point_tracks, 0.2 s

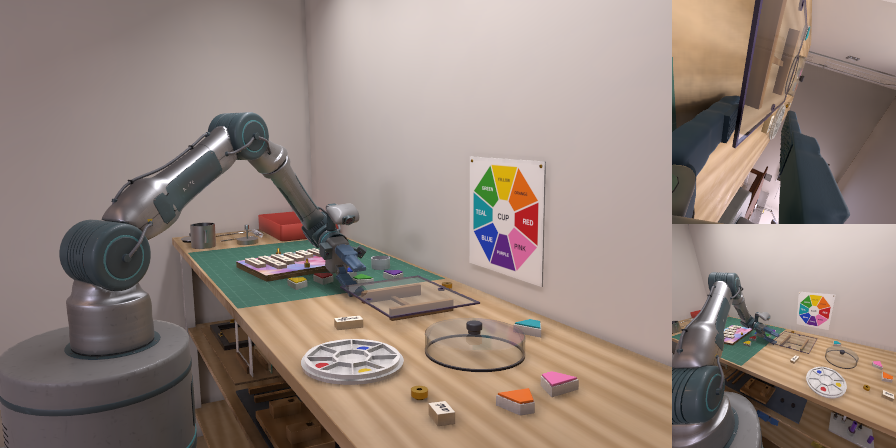R 51 106 1445, 38 36 -85, 5 -93 -37, 51. Base. Camera 414, -3 -99 -16
0: (337.1, 248.1, 1.547)
1: (355.8, 282.1, 1.458)
2: (357.7, 254.8, 1.432)
base: (0.000, 0.000, 0.000)

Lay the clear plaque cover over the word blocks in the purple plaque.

0: (337.1, 248.2, 1.547)
1: (356.3, 274.6, 1.451)
2: (357.2, 262.8, 1.439)
